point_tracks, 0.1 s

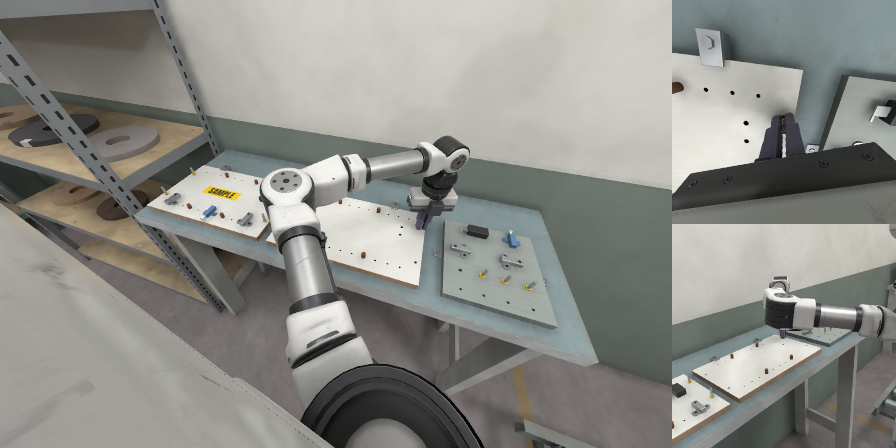R 249 3 665, 0 70 72, 100 -1 0, 6. Base. Head 28 46. Camera 493, 0 -70 -72
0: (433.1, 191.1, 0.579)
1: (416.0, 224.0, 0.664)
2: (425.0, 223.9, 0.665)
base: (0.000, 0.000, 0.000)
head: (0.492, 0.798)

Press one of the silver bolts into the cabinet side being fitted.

0: (433.3, 190.4, 0.577)
1: (413.7, 223.5, 0.663)
2: (427.5, 223.4, 0.663)
